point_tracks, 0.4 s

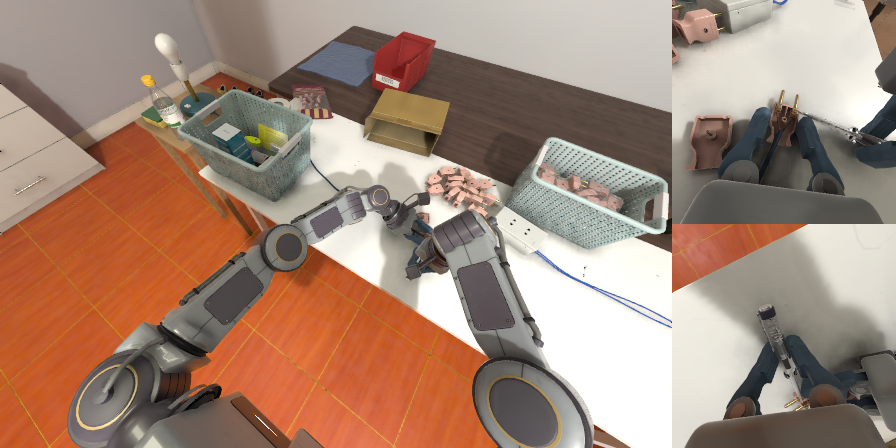R 201 104 559, -21 45 87, -73 -67 17, 5. L 241 33 608, 81 54 23, -40 79 -46, 30. Base. Camera 558, 0 -50 -87
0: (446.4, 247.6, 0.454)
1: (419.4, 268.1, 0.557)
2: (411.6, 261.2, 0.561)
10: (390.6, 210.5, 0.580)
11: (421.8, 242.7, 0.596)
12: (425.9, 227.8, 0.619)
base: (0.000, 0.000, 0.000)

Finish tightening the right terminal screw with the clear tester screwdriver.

0: (445.3, 246.5, 0.456)
1: (417.6, 266.4, 0.558)
2: (411.5, 260.6, 0.562)
10: (390.6, 210.9, 0.581)
11: (422.2, 241.6, 0.599)
12: (425.5, 229.3, 0.618)
